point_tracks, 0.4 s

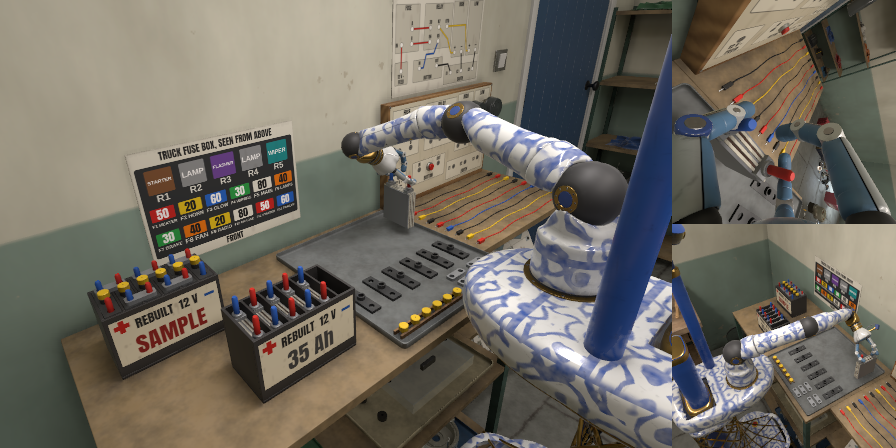R 222 -176 1362, 68 18 71, 73 -19 -65, 51, tips 0 -45 146, -2 -1 134, -46 28 145. Base. Camera 666, -4 -89 -45
0: (381.2, 158.1, 1.277)
1: (394.5, 171.8, 1.385)
2: (412.8, 165.8, 1.339)
3: (0.000, -0.045, 0.146)
4: (-0.002, -0.001, 0.134)
5: (-0.046, 0.028, 0.145)
base: (0.000, 0.000, 0.000)

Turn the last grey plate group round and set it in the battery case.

0: (381.7, 151.0, 1.255)
1: (394.4, 164.6, 1.363)
2: (409.5, 159.0, 1.331)
3: (0.000, -0.021, 0.140)
5: (-0.019, 0.002, 0.139)
